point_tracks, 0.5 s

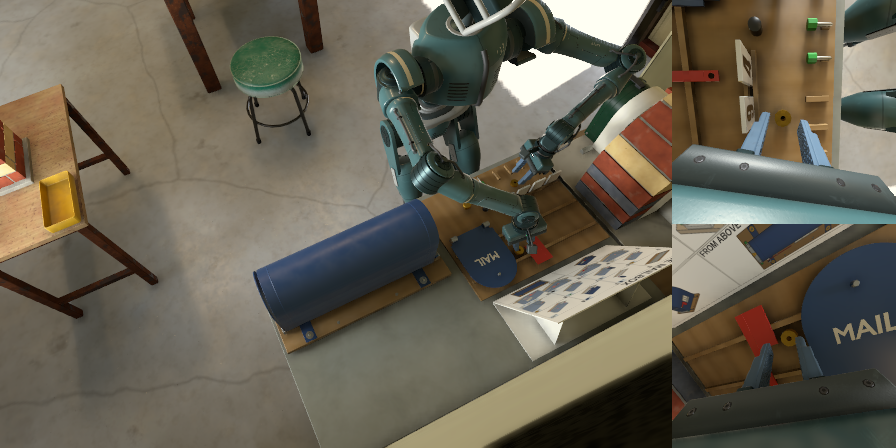R 578 62 1288, 32 49 81, -92 36 15, 33. L 620 -164 1408, -20 52 83, -18 -86 49, 40. Base. Camera 2023, -9 -48 -87
0: (523.5, 224.2, 1.191)
1: (530.3, 240.1, 1.284)
2: (513.4, 246.2, 1.292)
10: (540.4, 150.9, 1.308)
11: (515.1, 167.4, 1.422)
12: (522.1, 181.5, 1.393)
base: (0.000, 0.000, 0.000)

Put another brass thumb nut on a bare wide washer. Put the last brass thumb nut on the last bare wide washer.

0: (520.9, 222.1, 1.194)
1: (523.3, 235.2, 1.297)
2: (519.8, 249.8, 1.277)
10: (540.3, 150.9, 1.308)
11: (515.1, 167.4, 1.422)
12: (522.1, 181.5, 1.393)
